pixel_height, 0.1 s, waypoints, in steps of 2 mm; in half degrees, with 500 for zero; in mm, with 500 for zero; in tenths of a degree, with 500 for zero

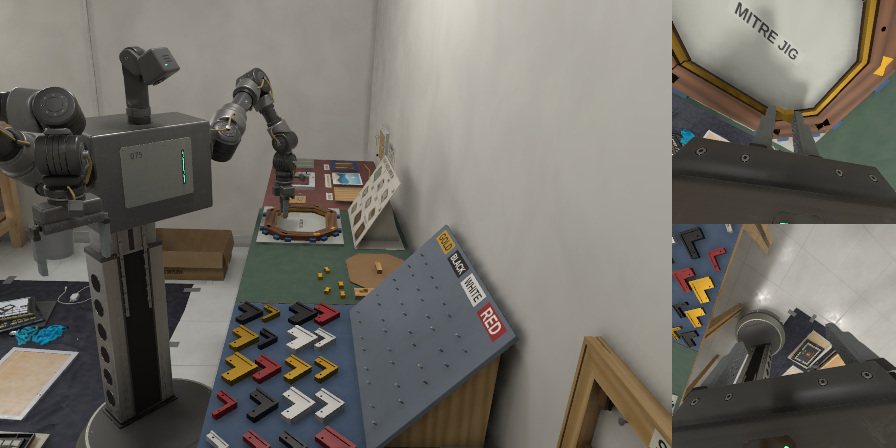R -484 473 948, 0 100 0, -67 0 -75, 110. L -171 756 2005, 0 100 0, 42 0 -91, 23. Base. Camera 1643, 2 37 93, 100 -5 0

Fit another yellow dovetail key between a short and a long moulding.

R076256586500500500500 L284221422500501500497 B500500500
